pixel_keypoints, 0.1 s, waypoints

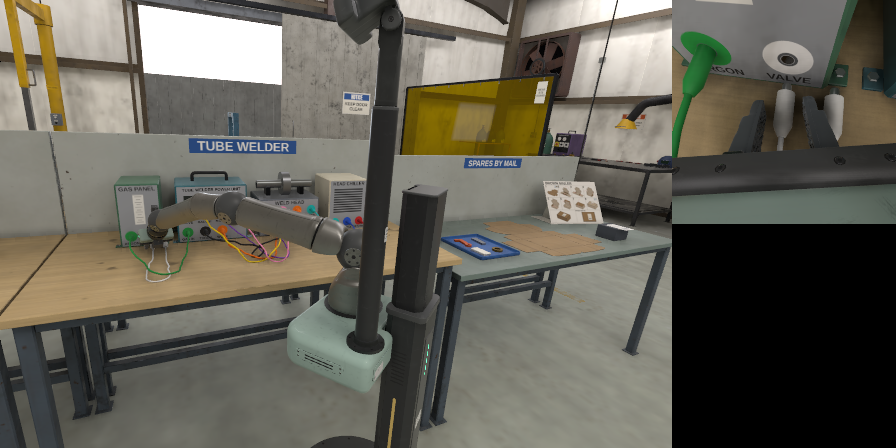R -715 82 1410, -50 42 76, 79 -13 60, 36. Base. Camera 530, 5 -96 -28

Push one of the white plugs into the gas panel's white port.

R321511500314531507320529492 B500500500
